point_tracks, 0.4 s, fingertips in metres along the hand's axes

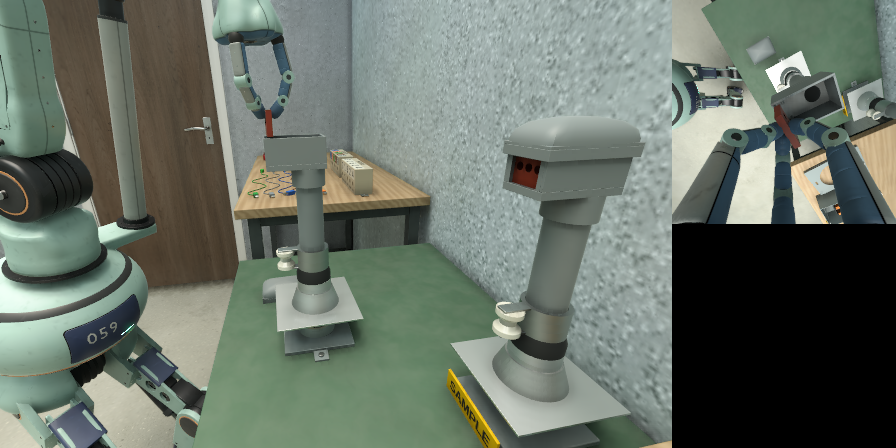R -110 -174 475, 11 92 38, 70 20 -68, 4, tips 0 -9 146, 13 7 148, -7 2 145. Base. Camera 418, -2 -94 -35
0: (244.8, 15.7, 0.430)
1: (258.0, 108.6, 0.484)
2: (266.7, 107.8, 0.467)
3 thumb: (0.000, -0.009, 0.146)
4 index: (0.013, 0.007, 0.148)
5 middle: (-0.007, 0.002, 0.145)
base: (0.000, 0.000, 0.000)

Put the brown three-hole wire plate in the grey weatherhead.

0: (245.9, 21.3, 0.432)
1: (259.9, 113.0, 0.485)
2: (267.0, 112.5, 0.471)
3 thumb: (0.000, 0.000, 0.141)
4 index: (-0.003, -0.004, 0.138)
5 middle: (0.006, 0.001, 0.139)
